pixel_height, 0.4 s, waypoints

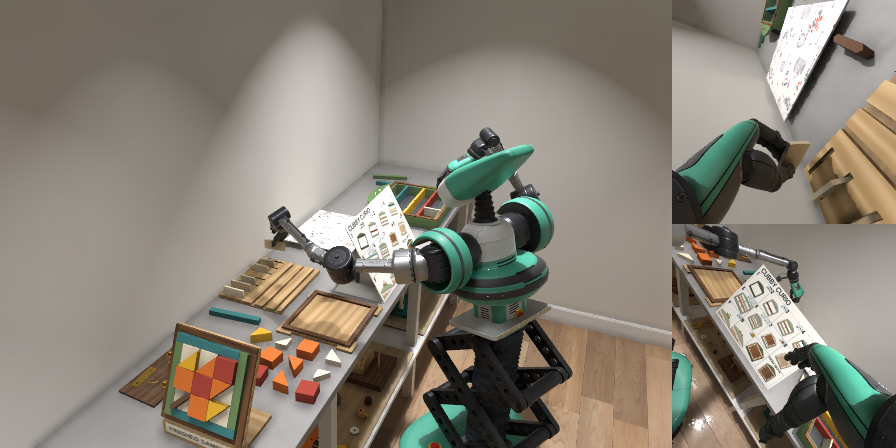R 441 783 1914, 1 100 -1, -100 1 2, 96, tips 15 -12 123, 21 106 124, 4 106 125, -13 107 122, -28 104 102. L -237 994 1899, -47 85 22, -41 1 -91, 3, tips 16 -37 124, 23 -58 125, 7 -54 125, -10 -43 56, -22 -41 51. Base. Camera 1089, 0 43 90, 100 0 0

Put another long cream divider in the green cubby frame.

R455189307t500500500i500500500m500500500r500500500l500500500 L297215227494480474497t499494498i500502499m499504498r500500500l500500500 B500500500
